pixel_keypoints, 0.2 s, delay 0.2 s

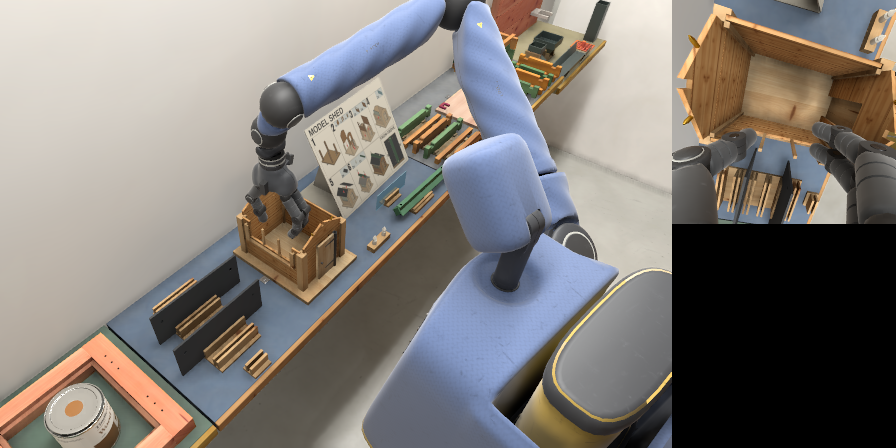R -142 -6 1281, 0 73 68, 89 31 -34, 70, tips 0 -47 176, 15 46 178, -15 46 178. Base. Camera 1066, 2 -71 -70

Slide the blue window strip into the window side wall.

R471405531462456526484469531t500514500i500487500m500486500 B500500500
